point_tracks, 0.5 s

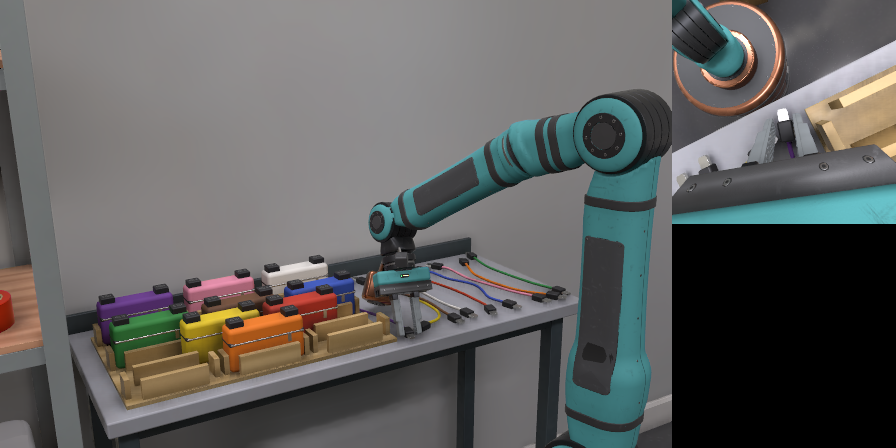R 149 214 1551, 13 97 -19, -97 9 -21, 25. Base. Camera 645, -3 -96 -27
0: (399.4, 270.0, 1.573)
1: (418.6, 326.8, 1.556)
2: (397.5, 329.5, 1.546)
base: (0.000, 0.000, 0.000)

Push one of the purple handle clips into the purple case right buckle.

0: (398.3, 269.1, 1.582)
1: (417.3, 325.6, 1.565)
2: (396.2, 328.2, 1.555)
